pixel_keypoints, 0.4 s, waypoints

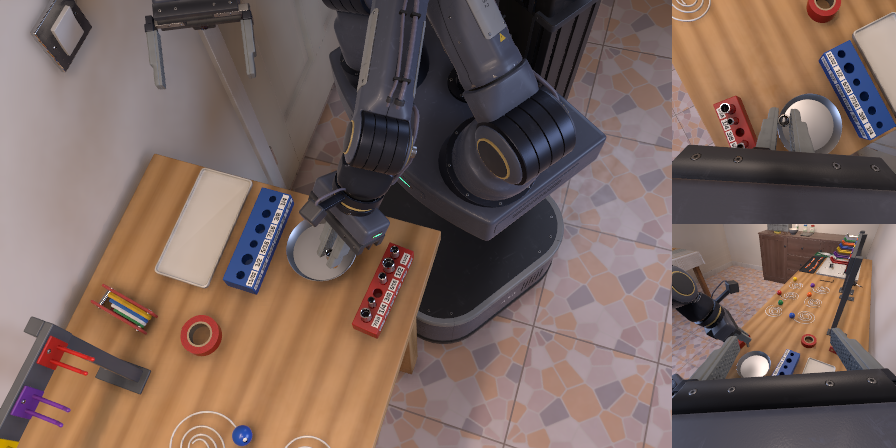R -174 -200 883, 13 99 -7, -99 13 -2, 110. L -9 44 977, -27 64 72, -61 -69 38, 13. Camera 1013, -12 -40 -91

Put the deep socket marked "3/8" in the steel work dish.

R359147500 L504455527475513530480530534
